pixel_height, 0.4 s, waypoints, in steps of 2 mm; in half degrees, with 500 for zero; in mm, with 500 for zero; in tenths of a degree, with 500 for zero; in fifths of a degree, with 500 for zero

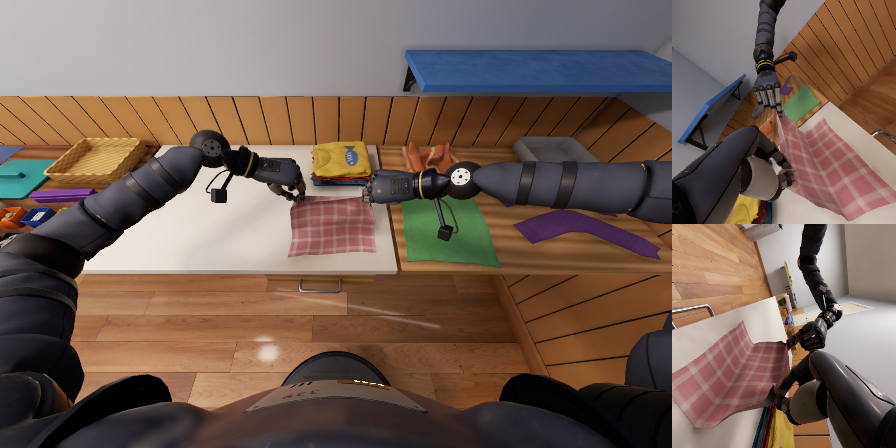R 88 432 402, -29 78 56, -96 -24 -17, 0, tips 14 41 123, 17 53 124, 6 45 63, -10 43 56, -22 42 51. L -99 431 405, 25 96 15, -97 26 -2, 0, tips 15 -40 123, 17 -53 125, 6 -45 63, -10 -43 56, -22 -42 51. Base. Head 0 53. Camera 1377, 0 80 60, 100 0 0

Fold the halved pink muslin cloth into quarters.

R367198463499504496500t502509496i502491497m500500500r500500500l501499500 L299197463497500504501t502490497i502512495m500501500r500500500l500500500 B500500500
